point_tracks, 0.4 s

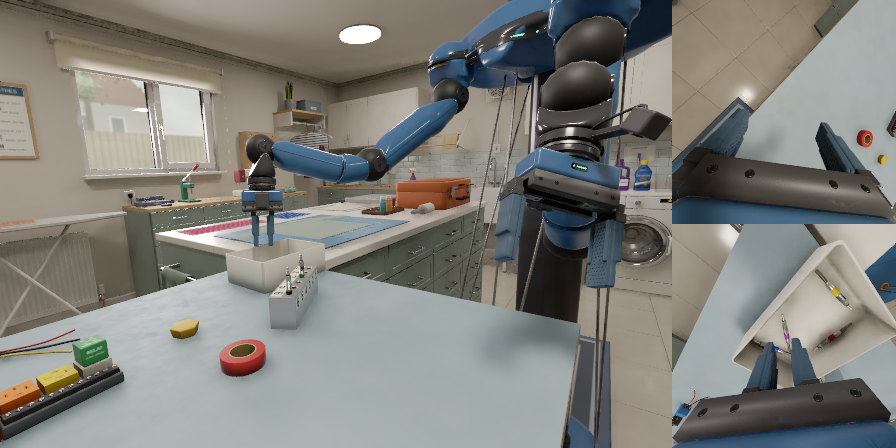R -176 42 803, 3 100 -2, 97 -3 22, 23. L 239 43 365, -28 93 -23, -96 -27 6, 94. Camera 256, -4 -99 -17
0: (261.1, 191.0, 0.805)
1: (253.4, 240.6, 0.798)
2: (271.4, 240.0, 0.808)
10: (564.4, 165.5, 0.393)
11: (500.6, 247.9, 0.369)
12: (603.6, 276.9, 0.362)

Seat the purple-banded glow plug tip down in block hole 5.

0: (260.3, 212.7, 0.811)
1: (256.1, 262.3, 0.806)
2: (271.4, 260.8, 0.814)
10: (564.4, 165.6, 0.393)
11: (500.6, 248.0, 0.368)
12: (603.6, 276.9, 0.362)
